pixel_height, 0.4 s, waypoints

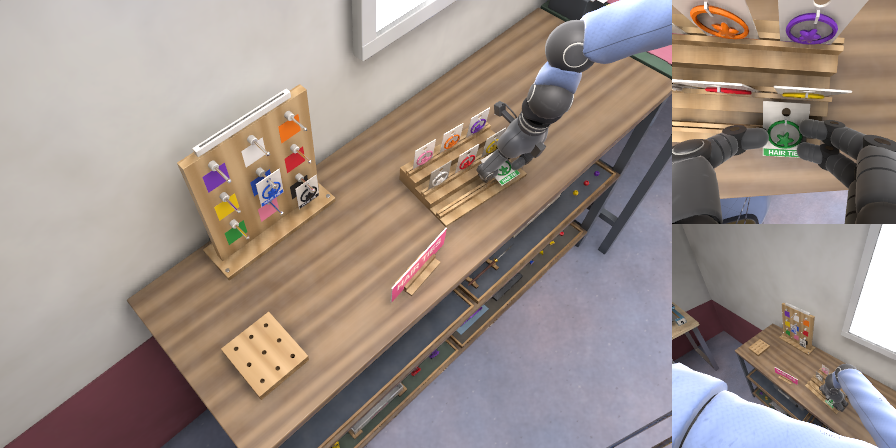R 319 1026 814, -12 98 17, 83 0 56, 34, tips 0 -30 158, 15 27 160, -15 27 160. Base. Camera 1069, -4 83 55, 100 5 0

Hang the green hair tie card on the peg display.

R510154140504544519496t500502499i500497499m500499500 B500500500
